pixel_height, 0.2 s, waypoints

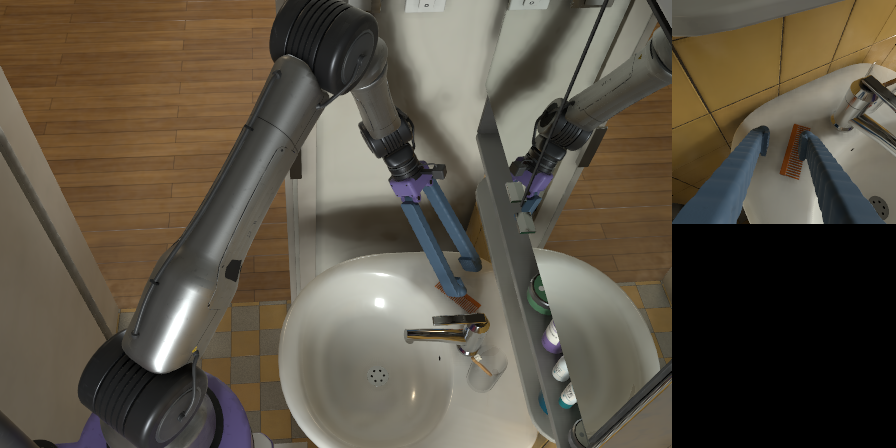R 329 1332 811, 49 81 -32, -55 0 -84, 53. Camera 1383, 2 81 58, 100 -3 0

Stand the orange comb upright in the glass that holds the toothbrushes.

R461282050499503501500
